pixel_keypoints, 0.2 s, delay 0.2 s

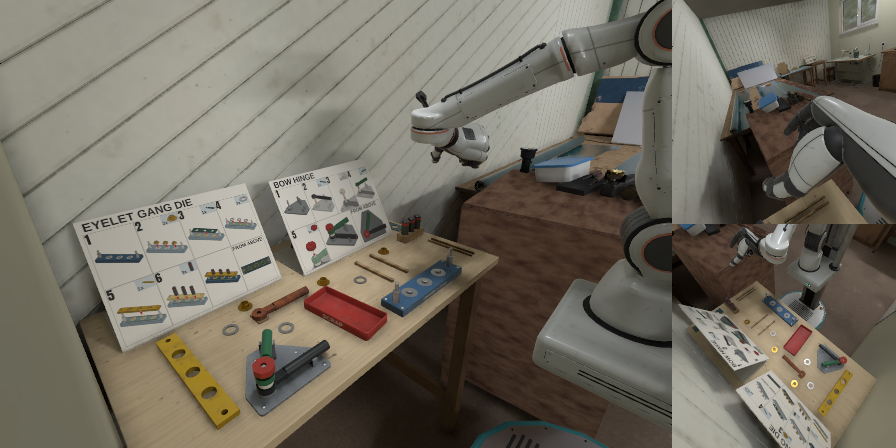R 365 -212 1043, 8 24 97, 98 -19 -3, 64, tips 21 7 177, 21 122 178, 9 62 105, -14 57 94, -31 55 85. Base. Camera 546, -2 -92 -39

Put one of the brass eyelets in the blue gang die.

R603398539585434527604429530t500517494i501480480m500500500r500500500l500500500
